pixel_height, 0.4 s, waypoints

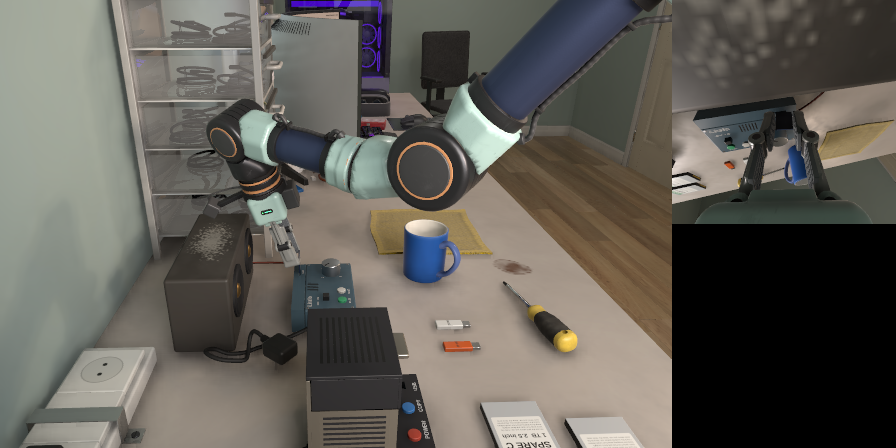R -79 396 776, 27 95 19, -4 -18 98, 23. Base. Camera 477, 0 40 91, 100 0 0

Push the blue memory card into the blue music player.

R288253079500500500477 B500500500
